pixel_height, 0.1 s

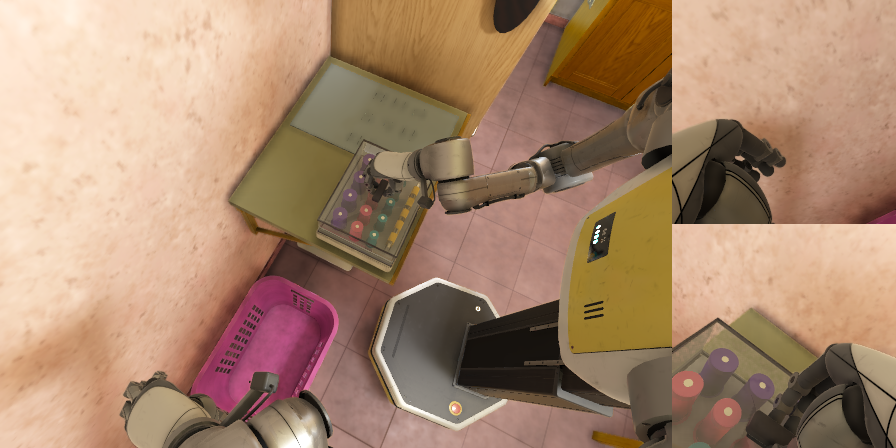R 134 797 412, 0 100 1, -89 -1 46, 14, tips 16 34 134, 26 64 135, 7 64 135, -11 46 60. L -180 570 -39, 0 100 0, 94 0 -35, 104, tips 9 10 133, 25 -112 135, 6 -113 135, -11 -113 131. Base. Camera 950, 3 93 37, 100 -3 0

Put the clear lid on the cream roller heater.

R379189150500500500486t503524491i498488496m499488495r500500500 L193399380500500500500 B500500500
